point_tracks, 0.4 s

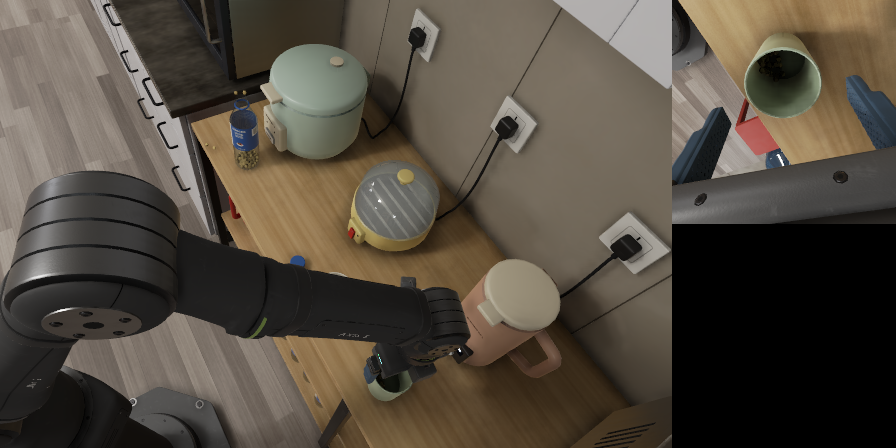R 108 241 761, -9 52 85, 94 -24 25, 101. Camera 891, 10 -53 -84
0: (415.6, 343.5, 0.659)
1: (365.6, 375.9, 0.746)
2: (429.7, 353.0, 0.776)

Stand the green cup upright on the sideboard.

0: (425.4, 332.2, 0.616)
1: (370.8, 368.0, 0.702)
2: (438.5, 344.2, 0.733)
